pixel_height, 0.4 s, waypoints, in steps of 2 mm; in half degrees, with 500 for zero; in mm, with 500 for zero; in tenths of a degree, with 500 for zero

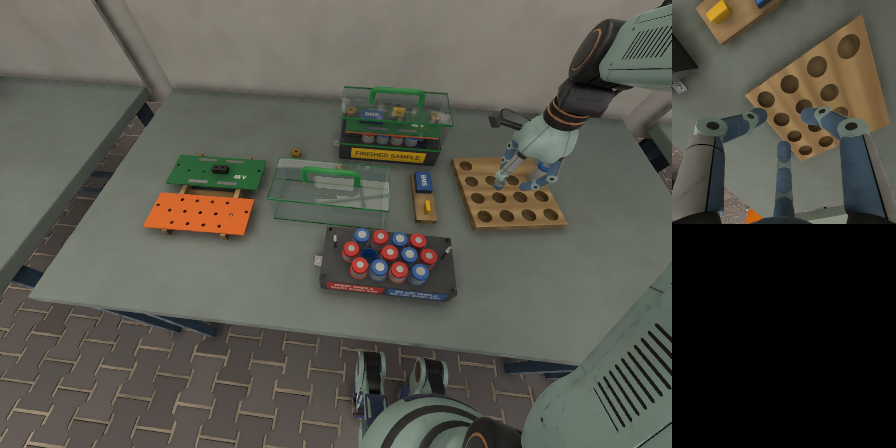R 375 446 375, 0 100 -1, 88 1 48, 45, tips 0 -30 147, 26 15 147, -26 15 146. Base. Camera 1417, 0 86 51, 100 0 0

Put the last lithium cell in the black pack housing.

R554156478501494500501t500500500i500500500m499501500 B500500500
